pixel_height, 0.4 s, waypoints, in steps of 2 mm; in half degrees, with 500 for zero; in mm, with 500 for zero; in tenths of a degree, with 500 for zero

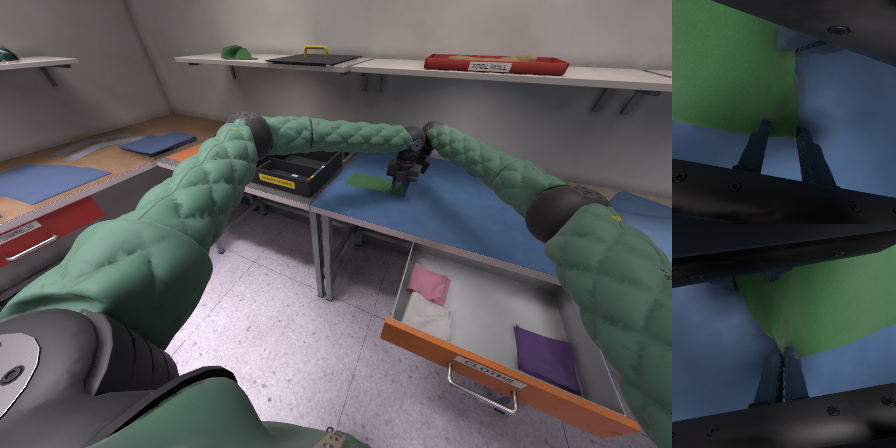R 275 482 832, -36 93 4, -85 -34 41, 4. L 244 486 747, 0 100 5, 90 2 -44, 32. Base. Camera 1263, 0 66 75, 100 0 0

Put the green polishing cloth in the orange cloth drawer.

R401179391500500500501 L397193385 B500500500
